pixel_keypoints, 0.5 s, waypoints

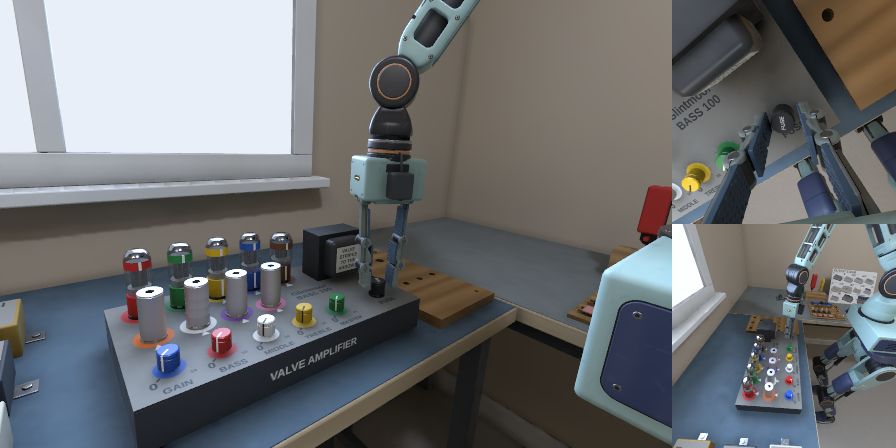R 68 79 547, -5 97 24, 95 -3 32, 33. Base. Camera 297, 5 -97 -24

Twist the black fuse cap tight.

R548463499532575505550573492 B500500500
